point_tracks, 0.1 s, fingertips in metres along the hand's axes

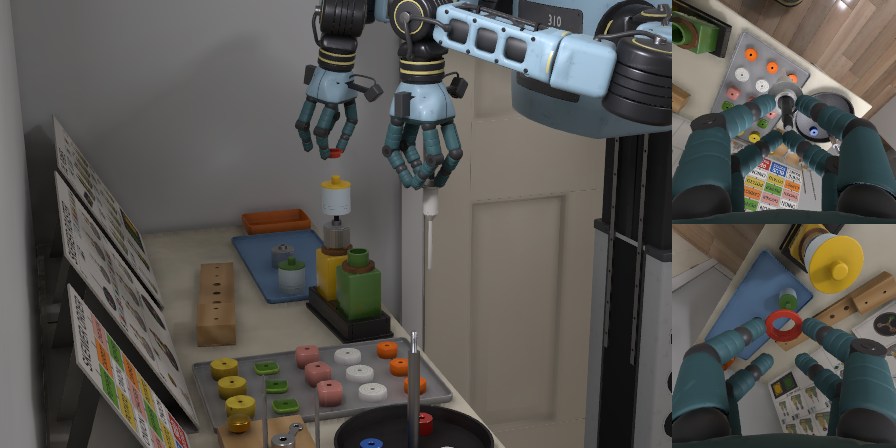R -19 -132 1855, -14 91 40, -55 27 -79, 29, tips 18 -23 131, 19 23 131, -19 19 130, -19 -18 130. L 117 -63 1527, 2 95 30, 72 19 -67, 16, tips 18 17 131, 19 -15 130, -19 -8 128, -19 6 128. Base. Camera 1521, -2 -95 -30
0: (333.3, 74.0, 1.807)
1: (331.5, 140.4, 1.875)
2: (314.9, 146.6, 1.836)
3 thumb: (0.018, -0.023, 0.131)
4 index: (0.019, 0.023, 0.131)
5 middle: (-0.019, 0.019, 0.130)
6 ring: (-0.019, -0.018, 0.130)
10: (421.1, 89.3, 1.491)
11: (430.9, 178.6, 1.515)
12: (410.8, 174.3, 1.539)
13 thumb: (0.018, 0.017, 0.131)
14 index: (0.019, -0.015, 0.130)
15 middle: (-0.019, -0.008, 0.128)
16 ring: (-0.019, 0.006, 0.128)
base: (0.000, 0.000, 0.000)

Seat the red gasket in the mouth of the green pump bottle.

0: (345.4, 82.4, 1.737)
1: (341.2, 152.1, 1.798)
2: (328.3, 156.5, 1.772)
3 thumb: (0.018, -0.020, 0.130)
4 index: (0.019, 0.019, 0.130)
10: (421.2, 89.3, 1.491)
11: (426.7, 177.6, 1.520)
12: (415.0, 175.1, 1.534)
13 thumb: (0.018, 0.012, 0.129)
14 index: (0.019, -0.007, 0.128)
15 middle: (-0.019, -0.006, 0.127)
16 ring: (-0.019, 0.005, 0.128)
